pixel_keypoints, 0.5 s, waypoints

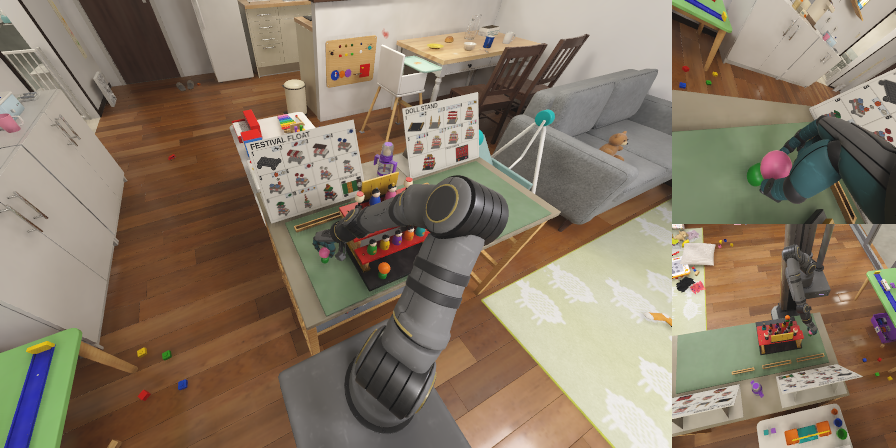R -38 91 819, 0 67 74, -85 -38 35, 19, tips 12 17 105, 13 61 105, 6 37 57. Base. Camera 728, 0 -67 -74

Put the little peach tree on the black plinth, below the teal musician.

R488482438493526448486520442t500508499i501492499m500501497 B500500500
